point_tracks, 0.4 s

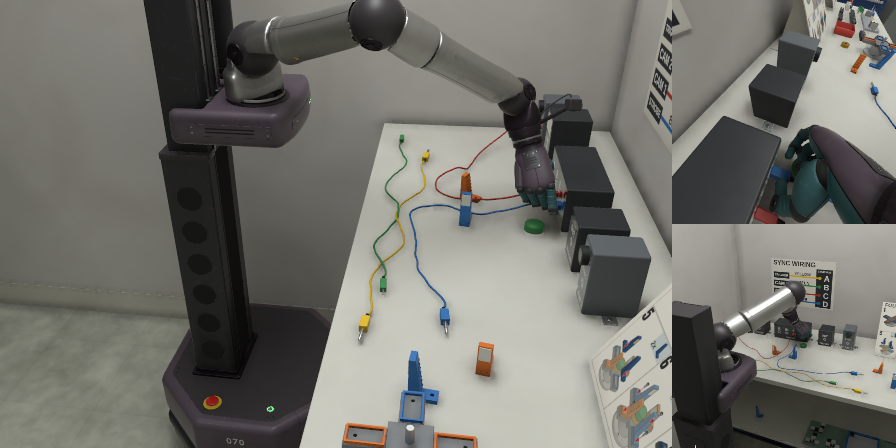R 451 -40 1356, 45 67 59, -15 71 -69, 17, tips 16 24 107, 17 69 108, 6 44 68, -10 40 60, -22 41 54. Base. Camera 718, -3 -86 -51
0: (537.6, 161.3, 1.285)
1: (552.6, 197.3, 1.369)
2: (554.0, 209.8, 1.343)
3: (0.016, 0.024, 0.107)
4: (0.017, 0.069, 0.108)
5: (0.006, 0.044, 0.068)
6: (-0.010, 0.040, 0.060)
7: (-0.022, 0.041, 0.054)
base: (0.000, 0.000, 0.000)

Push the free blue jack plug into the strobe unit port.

0: (511.6, 163.4, 1.243)
1: (534.1, 206.3, 1.310)
2: (530.2, 217.8, 1.286)
3: (0.016, 0.025, 0.107)
5: (0.006, 0.044, 0.073)
6: (-0.010, 0.040, 0.063)
7: (-0.021, 0.038, 0.058)
